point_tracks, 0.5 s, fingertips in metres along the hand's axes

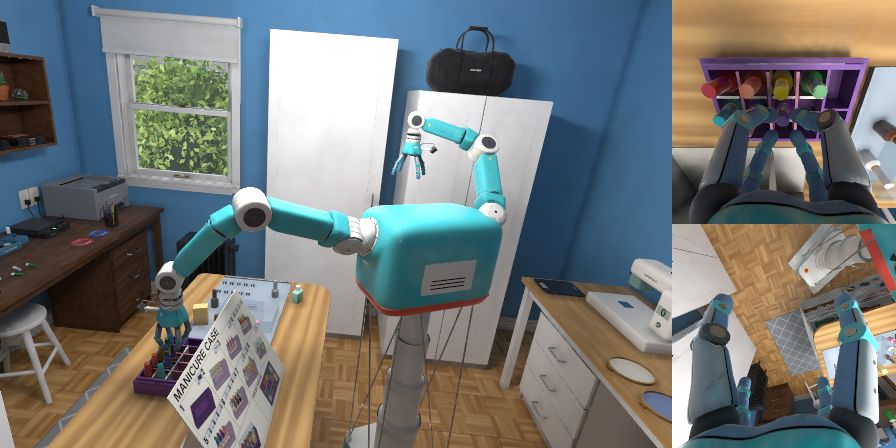R 305 -216 1619, -8 94 32, -93 5 -37, 126, tips 0 -73 123, 72 0 123, 0 72 123, -72 0 123. L -469 345 1115, -10 94 32, -65 -30 69, 24, tips 0 19 124, 19 0 124, 0 -19 124, -18 0 123. Base. Camera 824, 8 -94 -33
0: (411.9, 142.7, 1.581)
1: (422.5, 171.6, 1.646)
2: (392.6, 171.6, 1.593)
3 thumb: (0.000, -0.073, 0.123)
4 index: (0.072, 0.000, 0.123)
5 middle: (0.000, 0.072, 0.123)
6 ring: (-0.072, 0.000, 0.123)
10: (171.2, 306.1, 1.077)
11: (169.9, 338.6, 1.131)
12: (175.5, 346.5, 1.100)
13 thumb: (0.000, 0.019, 0.124)
14 index: (0.019, 0.000, 0.124)
15 middle: (0.000, -0.019, 0.124)
16 ring: (-0.018, 0.000, 0.123)
base: (0.000, 0.000, 0.000)

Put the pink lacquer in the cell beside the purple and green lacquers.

0: (412.0, 142.7, 1.581)
1: (422.6, 171.6, 1.646)
2: (392.6, 171.6, 1.592)
10: (197.8, 285.9, 1.136)
11: (195.2, 317.4, 1.191)
12: (201.8, 325.0, 1.157)
13 thumb: (0.000, 0.021, 0.123)
14 index: (0.021, 0.000, 0.124)
15 middle: (0.000, -0.021, 0.123)
16 ring: (-0.021, 0.000, 0.123)
